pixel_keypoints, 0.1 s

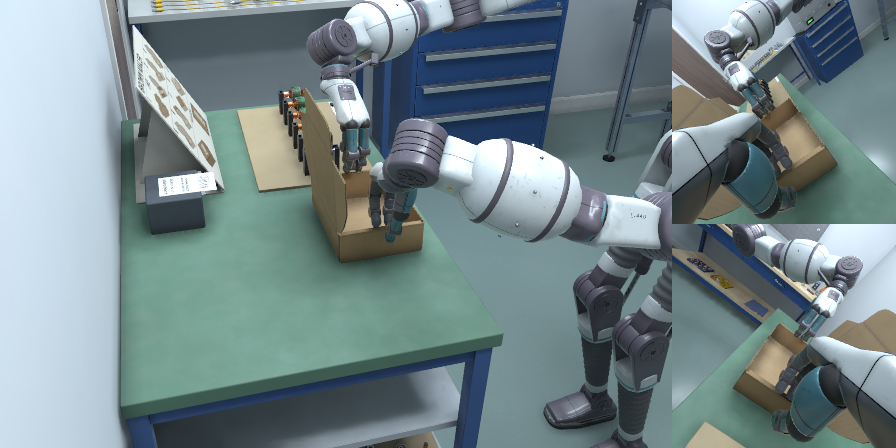R 30 -139 1473, -5 88 48, 26 47 -84, 25, tips 21 35 153, 33 80 154, 9 81 154. L 94 2 1264, -9 80 59, 25 59 -77, 25, tips 21 -34 153, 33 -81 154, 9 -79 153. Base. Camera 1656, 0 -84 -55

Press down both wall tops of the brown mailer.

R515334508509405509516420506t500500500i500501501m500500501 L558429506553522504545498507t500500500i501500500m500498502 B500500500
